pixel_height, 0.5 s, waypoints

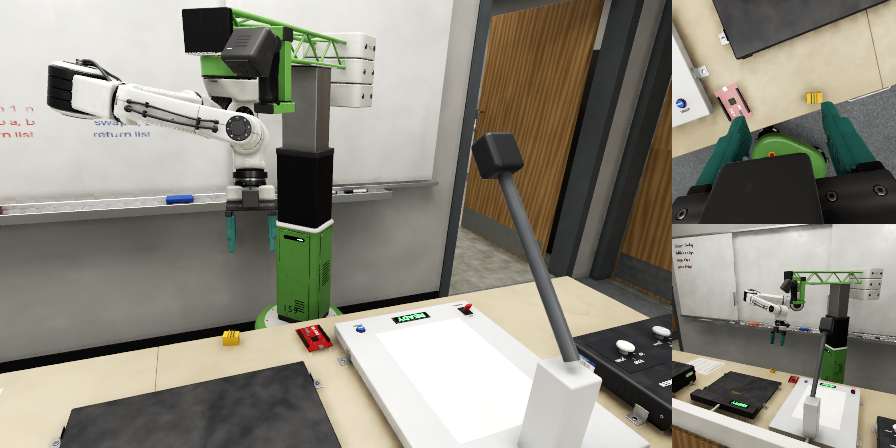R -161 320 758, 5 96 -26, -98 0 -19, 70. Camera 569, 1 33 94, 100 -4 0

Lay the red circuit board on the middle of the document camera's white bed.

R305296090488472496500
